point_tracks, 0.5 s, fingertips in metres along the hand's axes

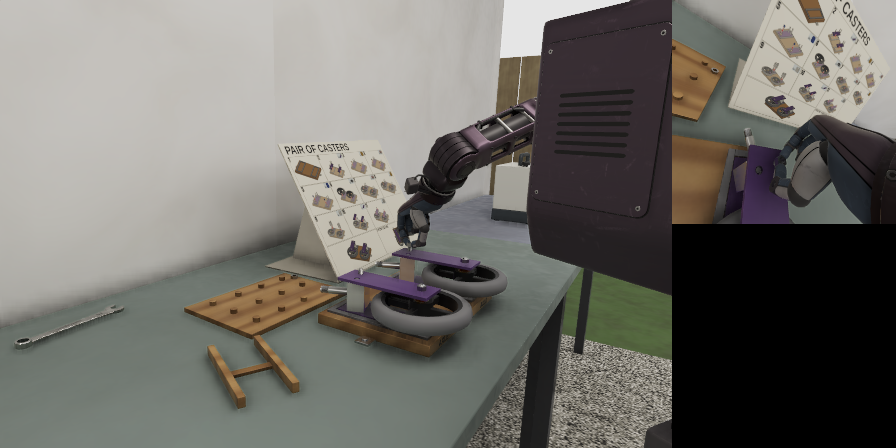R 142 44 887, -1 98 20, -41 -18 89, 4, tips 14 26 90, 15 47 92, 6 38 53, -8 36 47, -18 35 43. Base. Camera 307, 1 -98 -21
0: (412.4, 183.3, 0.864)
1: (413.2, 247.5, 0.877)
2: (406.2, 244.6, 0.898)
3 thumb: (0.014, 0.026, 0.090)
4 index: (0.015, 0.047, 0.092)
5 middle: (0.006, 0.038, 0.053)
6 ring: (-0.008, 0.036, 0.047)
7 little: (-0.018, 0.035, 0.043)
base: (0.000, 0.000, 0.000)

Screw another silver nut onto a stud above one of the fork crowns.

0: (413.0, 183.5, 0.862)
1: (409.3, 247.5, 0.877)
2: (411.4, 245.1, 0.895)
3 thumb: (0.015, 0.033, 0.087)
4 index: (0.017, 0.038, 0.088)
5 middle: (0.006, 0.038, 0.052)
6 ring: (-0.008, 0.036, 0.048)
7 little: (-0.018, 0.035, 0.044)
